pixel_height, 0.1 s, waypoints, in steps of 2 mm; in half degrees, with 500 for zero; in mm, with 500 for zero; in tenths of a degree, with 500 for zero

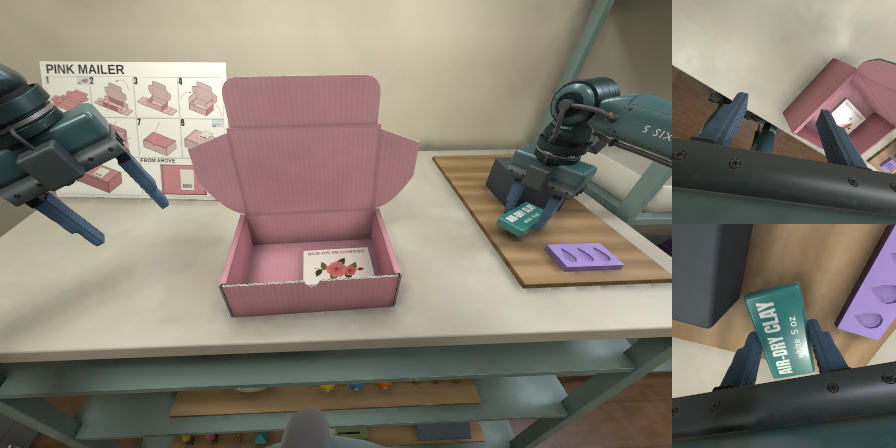R 364 328 435, 0 100 0, 55 0 -83, 50. L -266 217 288, 24 96 15, 80 -28 53, 75. Base. Camera 1237, 0 63 78, 100 0 0

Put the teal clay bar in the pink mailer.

R533197475500500500492 L125215510 B499500500
